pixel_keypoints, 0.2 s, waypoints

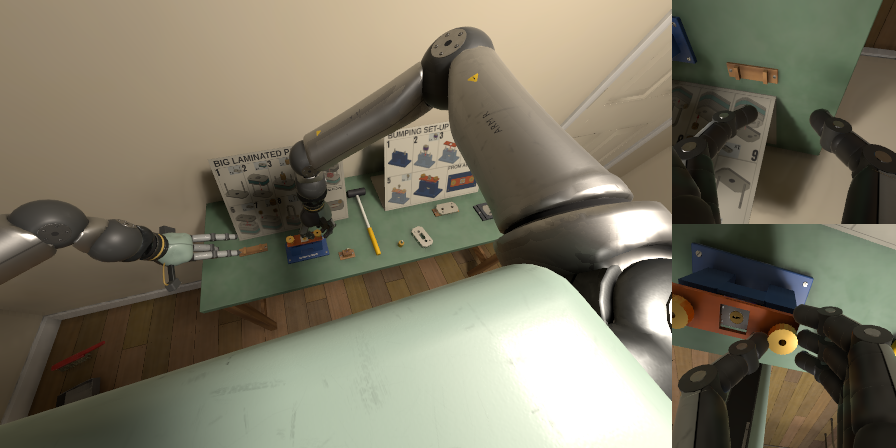R -60 26 730, 0 53 85, 83 -47 29, 22, tips 0 -22 146, 23 17 146, 0 18 147, -23 16 147. L -373 87 628, 11 24 96, -96 27 5, 44, tips 0 31 145, 23 -103 129, 0 -30 147, -23 -103 129. Base. Head -16 58. Camera 1600, 0 -52 -85

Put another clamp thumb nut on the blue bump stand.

R478479500477508512484512489t500503499i500500500m500498500r500501500 L331536501355549501379539501t500500500i500500500m500500500r500500500 B500501500 E501500
